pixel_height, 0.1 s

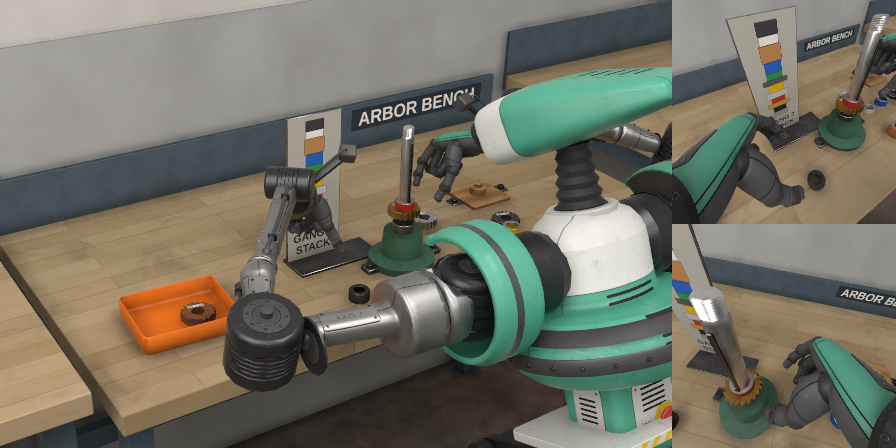R 187 821 1699, -42 87 -26, -46 5 89, 39, tips 15 10 125, 15 84 125, 7 43 74, -10 40 66, -22 39 59. L 6 822 1512, 46 87 19, 37 1 -93, 68, tips 15 -5 124, 24 -88 125, 6 -89 125, -10 -40 66, -22 -39 60. Base. Camera 957, 1 47 88, 100 -2 0

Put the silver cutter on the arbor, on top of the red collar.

R429189112502505501505t500496500i500503500m500500500r500500500l500500499 L329234134500500500499t500500500i500500500m500500500l500500500 B500500500
